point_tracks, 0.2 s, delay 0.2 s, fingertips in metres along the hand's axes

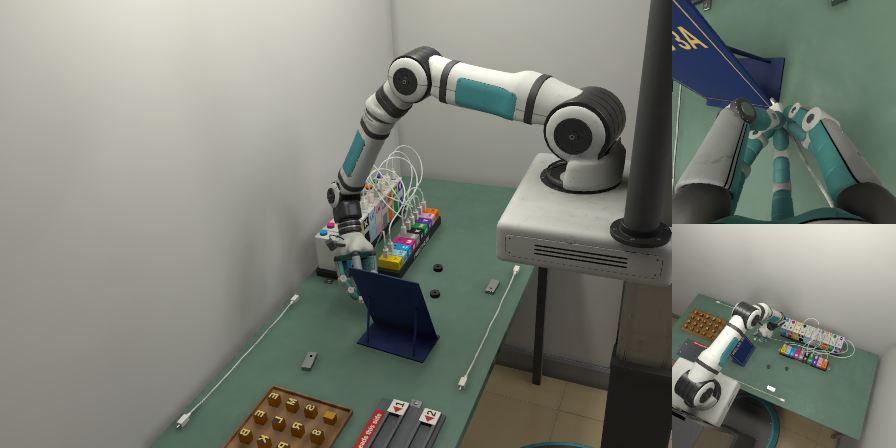R 60 170 1577, 16 97 -19, -3 19 98, 5, tips 0 -11 141, 12 -5 149, 8 6 143, -9 6 143, -12 -5 149. Base. Camera 1775, -10 -87 -48
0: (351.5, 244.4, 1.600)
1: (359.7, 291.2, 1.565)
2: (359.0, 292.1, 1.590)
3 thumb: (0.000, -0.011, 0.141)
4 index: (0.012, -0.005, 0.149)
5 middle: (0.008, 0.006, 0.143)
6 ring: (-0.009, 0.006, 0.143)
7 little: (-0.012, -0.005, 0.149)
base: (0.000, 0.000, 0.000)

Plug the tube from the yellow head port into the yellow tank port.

0: (351.0, 220.0, 1.559)
1: (358.1, 268.7, 1.542)
2: (356.9, 268.7, 1.562)
3 thumb: (0.000, -0.007, 0.139)
4 index: (-0.013, 0.004, 0.132)
5 middle: (-0.001, -0.001, 0.136)
6 ring: (0.001, -0.001, 0.136)
7 little: (0.013, 0.004, 0.132)
